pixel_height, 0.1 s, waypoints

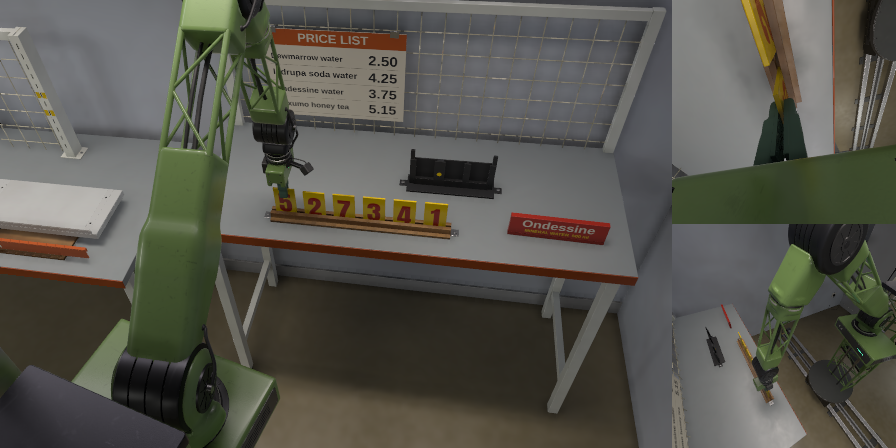R -195 1156 1182, 0 100 0, -17 0 -98, 4. Base. Camera 1239, -3 73 68, 100 5 0

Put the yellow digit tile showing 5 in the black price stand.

R285176153500500500497 B500500500
